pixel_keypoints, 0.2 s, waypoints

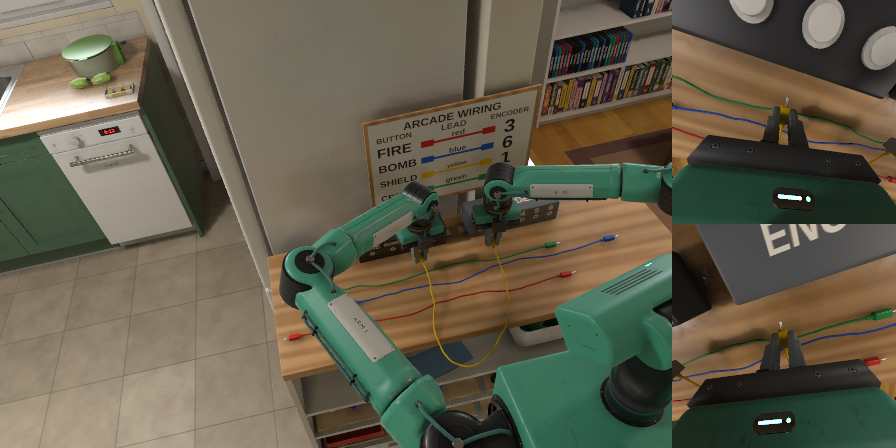R 415 43 1386, 12 69 71, 99 -13 -4, 12. L 222 86 1380, 13 69 72, 95 -30 12, 12. Base. Camera 1130, -13 -69 -72

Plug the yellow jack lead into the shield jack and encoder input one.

R654475515647523514654521515 L581500518585544516578547518 B500500500
